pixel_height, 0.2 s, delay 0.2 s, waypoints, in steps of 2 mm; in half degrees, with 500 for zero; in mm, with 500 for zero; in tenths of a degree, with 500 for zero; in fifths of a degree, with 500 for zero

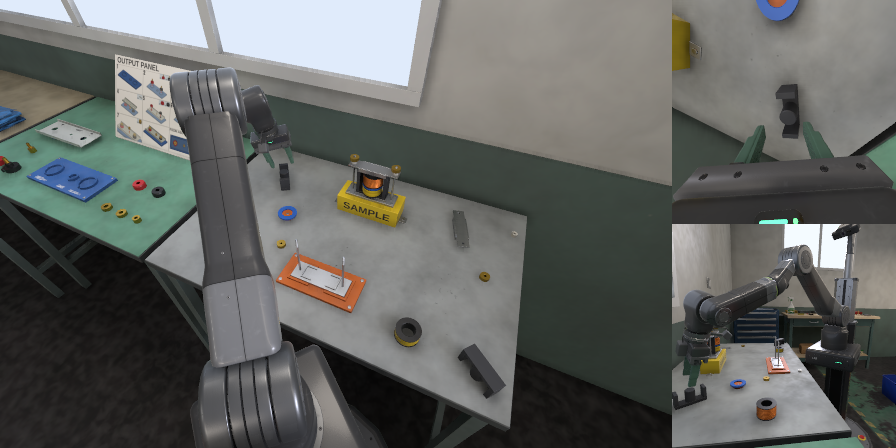R -175 621 859, 18 96 19, -97 21 -11, 53. Base. Head -27 47. Camera 1508, 0 73 68, 100 0 0

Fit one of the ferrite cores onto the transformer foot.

R282169425479499519501 B500500500 E501500
